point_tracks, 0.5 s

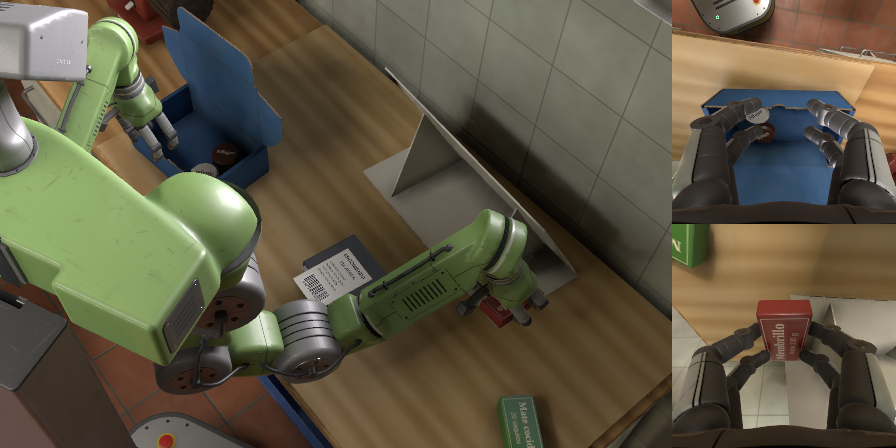R 286 119 1336, 28 37 89, -62 -64 46, 45, tips 18 -30 146, 18 31 146, -18 26 146, -18 -26 146. L -344 -158 1541, 8 52 85, -70 -58 42, 50, tips 19 33 147, 18 -33 147, -18 -34 147, -18 34 146. Base. Camera 1298, 0 -58 -82
0: (503.3, 272.8, 1.230)
1: (525.5, 309.8, 1.321)
2: (496.8, 282.7, 1.351)
3: (0.018, -0.030, 0.146)
4: (0.018, 0.031, 0.146)
5: (-0.018, 0.026, 0.146)
6: (-0.018, -0.026, 0.146)
10: (132.3, 97.3, 1.439)
11: (139.8, 128.9, 1.555)
12: (162.5, 148.8, 1.526)
13: (0.019, 0.033, 0.147)
14: (0.018, -0.033, 0.147)
15: (-0.018, -0.034, 0.147)
16: (-0.018, 0.034, 0.146)
base: (0.000, 0.000, 0.000)

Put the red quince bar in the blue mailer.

0: (487.6, 260.9, 1.242)
1: (505.6, 292.4, 1.340)
2: (481.7, 273.9, 1.361)
3: (0.018, -0.019, 0.144)
4: (0.018, 0.016, 0.143)
5: (-0.018, 0.018, 0.145)
6: (-0.018, -0.019, 0.144)
10: (132.5, 97.2, 1.439)
11: (140.0, 128.7, 1.556)
12: (162.7, 148.7, 1.527)
15: (-0.018, -0.034, 0.146)
